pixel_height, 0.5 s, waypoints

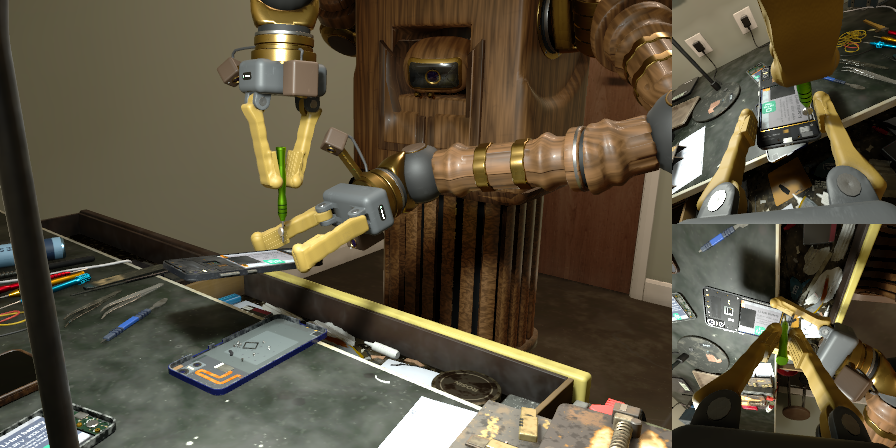R -60 136 688, -3 99 -12, 80 10 59, 8. L -55 209 652, -76 28 -59, -59 9 80, 71. Camera 296, 0 27 96, 100 0 0

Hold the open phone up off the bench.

R281178155498519501492 L284247087500499500491
